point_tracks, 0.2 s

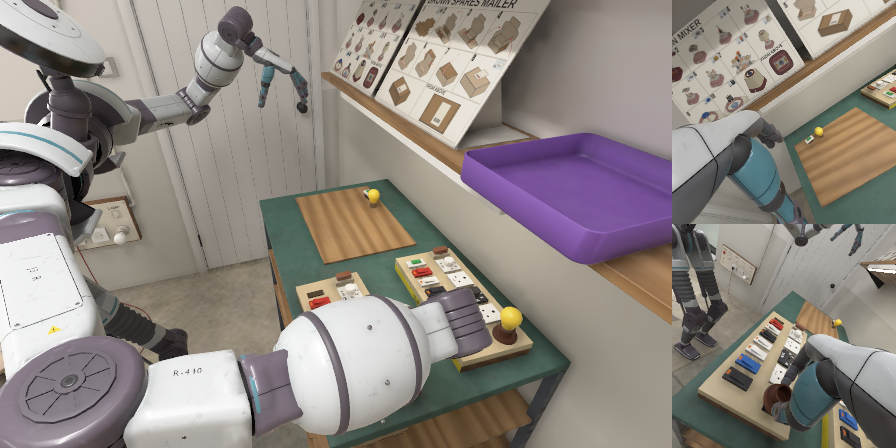R 115 270 718, 2 83 55, -32 -52 79, 16, tips 22 33 153, 23 82 155, 9 56 78. L -177 -414 1198, 2 83 55, -96 18 -23, 119, tips 22 14 152, 30 -130 154, 6 -130 154. Base. Camera 727, -2 -83 -55
0: (396.9, 316.2, 0.652)
1: (396.5, 364.8, 0.704)
2: (388.5, 350.4, 0.732)
3: (0.022, 0.033, 0.153)
4: (0.023, 0.082, 0.155)
5: (0.009, 0.056, 0.078)
10: (278.1, 60.6, 1.132)
11: (261.1, 101.5, 1.182)
12: (302.3, 97.5, 1.214)
13: (0.022, 0.014, 0.152)
14: (0.030, -0.130, 0.154)
15: (0.006, -0.130, 0.154)
base: (0.000, 0.000, 0.000)

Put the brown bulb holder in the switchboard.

0: (398.1, 314.6, 0.655)
1: (395.0, 361.3, 0.711)
2: (390.4, 353.3, 0.727)
3: (0.024, 0.053, 0.148)
4: (0.026, 0.062, 0.149)
5: (0.009, 0.055, 0.079)
10: (278.0, 60.5, 1.132)
11: (261.0, 101.4, 1.182)
12: (302.2, 97.4, 1.214)
